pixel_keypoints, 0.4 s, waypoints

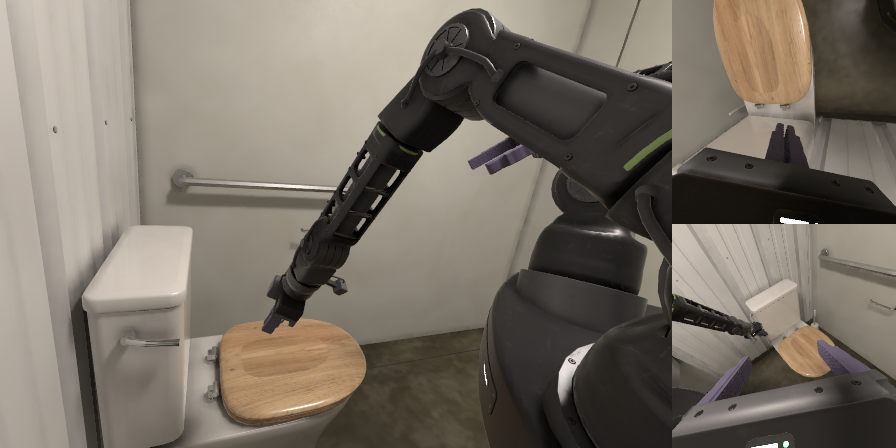R 324 -130 715, -85 48 21, 10 -24 96, 110. L -143 218 706, -48 68 55, -9 59 -80, 5. Camera 1163, 13 -95 -29

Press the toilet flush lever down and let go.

R698366499656413500636407500 L385582401349650363360636382
